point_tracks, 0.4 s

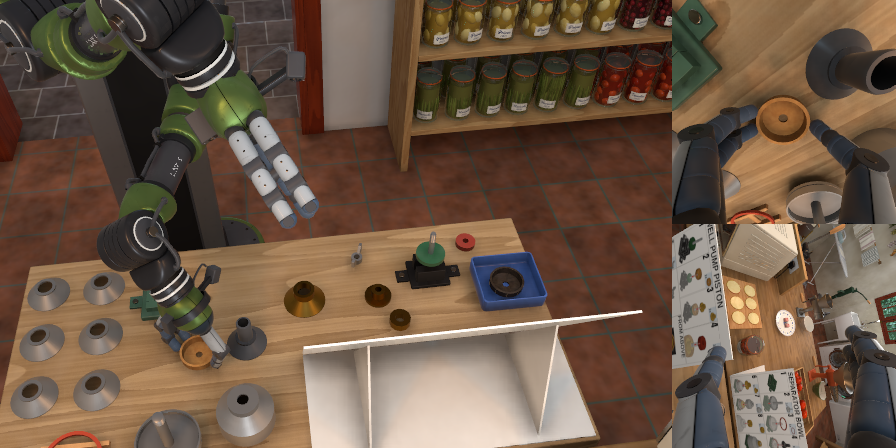R -36 -18 667, 55 83 1, -1 3 -100, 126, tips 0 -75 146, 12 74 147, -12 74 147. L -222 201 1092, 1 67 75, 84 40 -37, 56, tips 0 37 145, 12 -37 147, -12 -36 147. Camera 968, -1 -67 -74
0: (230.2, 101.8, 0.665)
1: (303.0, 204.4, 0.740)
2: (293.1, 204.1, 0.594)
3: (0.000, -0.075, 0.146)
4: (0.012, 0.074, 0.147)
5: (-0.012, 0.074, 0.147)
10: (183.3, 305.3, 1.003)
11: (214.9, 359.8, 1.078)
12: (178.3, 337.7, 1.106)
13: (0.000, 0.037, 0.145)
14: (0.012, -0.037, 0.147)
15: (-0.012, -0.036, 0.147)

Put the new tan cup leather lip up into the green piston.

0: (230.4, 101.6, 0.665)
1: (303.1, 204.3, 0.740)
2: (293.3, 203.9, 0.594)
10: (183.7, 306.3, 1.005)
11: (210.6, 357.9, 1.084)
12: (183.0, 340.9, 1.105)
13: (0.000, 0.028, 0.144)
14: (0.012, -0.030, 0.146)
15: (-0.012, -0.030, 0.146)
